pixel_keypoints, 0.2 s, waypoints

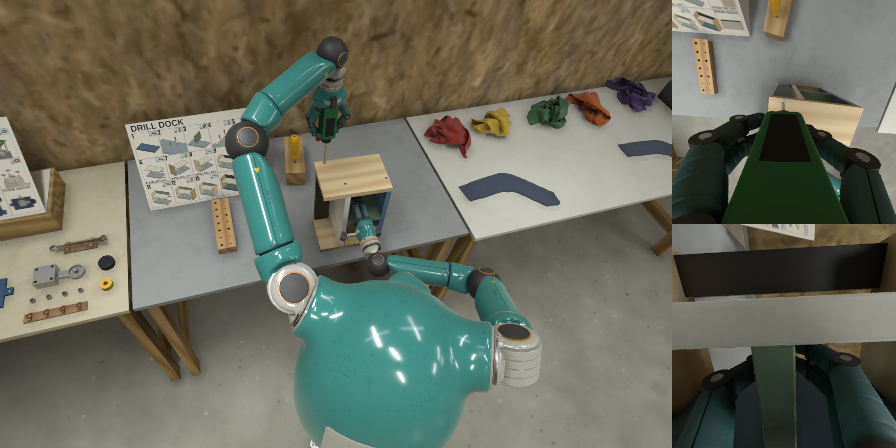R 59 -64 1394, -28 -79 55, 6 -59 -81, 9, tips 0 -15 145, 12 11 146, -12 11 146. L -25 -261 1191, -7 59 81, 95 -21 23, 35, tips 0 25 145, 12 -27 146, -12 -26 146. Base. Camera 1235, 7 -58 -81

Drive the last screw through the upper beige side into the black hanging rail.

R529513500517472497518466502t500541472i500466477m500468481 L489292473494347474480350477t500456473i500537484m500536484 B500500500
